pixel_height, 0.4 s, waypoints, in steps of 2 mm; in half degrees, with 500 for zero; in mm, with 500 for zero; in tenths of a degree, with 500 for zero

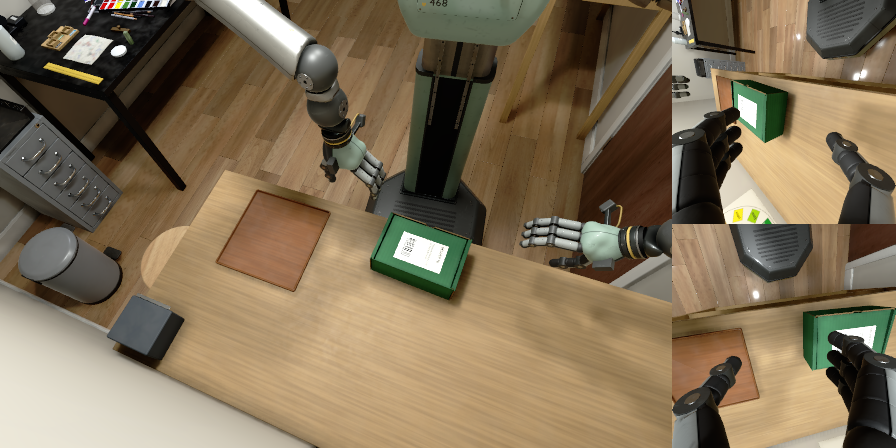R -29 757 519, 15 99 -6, 90 -17 -41, 100, tips 0 -59 145, 23 57 147, 0 58 147, -23 58 146. L 371 798 348, -65 71 27, 65 71 -28, 99, tips 0 59 145, 23 -57 147, 0 -57 147, -23 -57 147. Base. Camera 1774, -8 88 47, 100 9 0

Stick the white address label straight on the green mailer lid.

R352180508500500500499t500500500i500500500m500500500r500500500 L543248488500500500501t500500500i500500500m500500500r500500500 B500500500
